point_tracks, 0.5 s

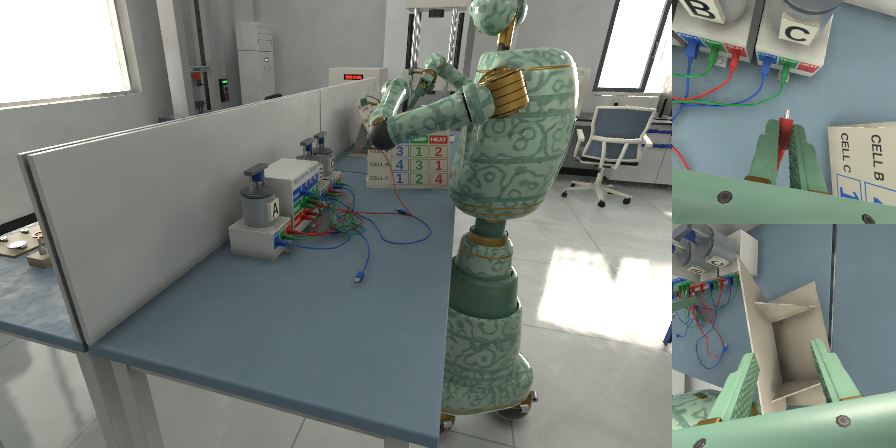R 336 -529 1683, -51 86 -8, 1 10 99, 50. L 116 -286 1400, -41 77 49, 30 -39 87, 11. Base. Camera 499, 1 -92 -40
0: (425.5, 79.3, 1.693)
1: (413.5, 98.5, 1.648)
2: (410.5, 105.2, 1.718)
10: (382.3, 114.3, 1.342)
11: (368.0, 143.5, 1.414)
12: (366.0, 145.3, 1.386)
base: (0.000, 0.000, 0.000)

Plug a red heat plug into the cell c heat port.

0: (425.5, 79.3, 1.694)
1: (413.5, 98.5, 1.649)
2: (410.5, 105.2, 1.719)
10: (379.6, 122.7, 1.365)
11: (365.3, 151.3, 1.432)
12: (364.0, 152.6, 1.415)
